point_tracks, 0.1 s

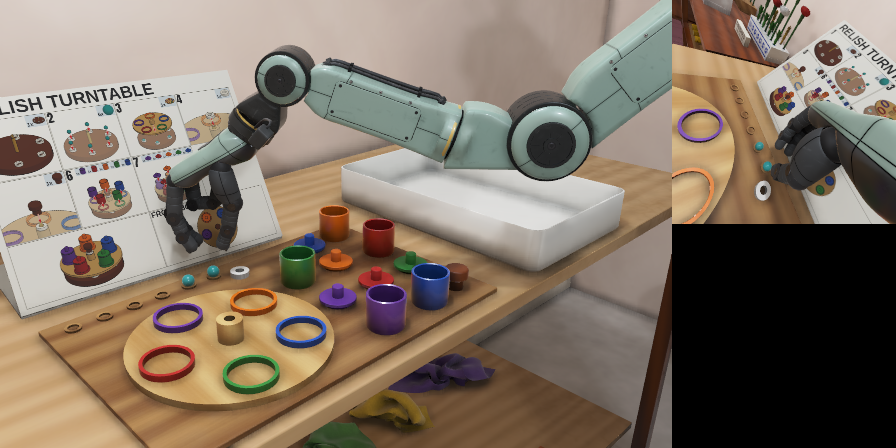R -185 20 936, 2 92 38, -99 -4 16, 24, tips 19 35 149, 31 77 150, 8 77 150, -13 49 80. Base. Camera 1245, -1 -92 -38
0: (198.4, 156.9, 0.890)
1: (221.2, 237.7, 0.932)
2: (192.2, 236.3, 0.939)
3: (0.019, 0.035, 0.149)
4: (0.031, 0.077, 0.150)
5: (0.008, 0.077, 0.150)
6: (-0.013, 0.049, 0.080)
base: (0.000, 0.000, 0.000)

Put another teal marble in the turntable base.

0: (181.3, 164.7, 0.868)
1: (204.9, 246.9, 0.911)
2: (174.8, 245.7, 0.916)
5: (0.008, 0.078, 0.150)
